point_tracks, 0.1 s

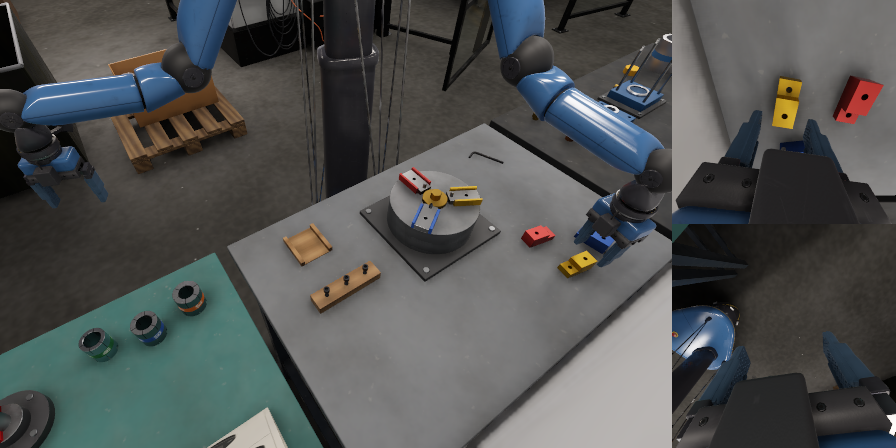R -586 -60 836, 1 65 76, -99 13 -10, 94. L 557 55 794, 1 65 76, -37 -71 60, 54. Base. Camera 715, -1 -65 -76
0: (45.1, 155.0, 0.744)
1: (103.7, 193.3, 0.842)
2: (50.7, 199.7, 0.830)
10: (625.8, 211.1, 0.702)
11: (579.6, 235.9, 0.816)
12: (607.0, 261.6, 0.771)
base: (0.000, 0.000, 0.000)

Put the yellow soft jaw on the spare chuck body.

10: (616.1, 220.7, 0.726)
11: (572.4, 243.5, 0.840)
12: (598.7, 268.8, 0.795)
